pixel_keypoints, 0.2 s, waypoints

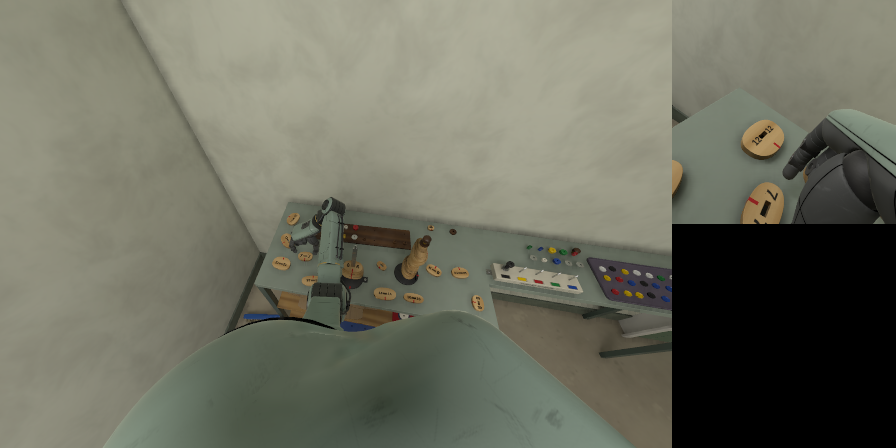R -135 115 964, -1 72 70, -100 -7 5, 45, tips 22 12 149, 19 98 150, 8 54 77, -13 51 68. Base. Head -40 54. Camera 886, 0 -59 -81

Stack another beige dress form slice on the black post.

R465509495476538495458536496t499495500i500507500m500500507r500497508 B500500500
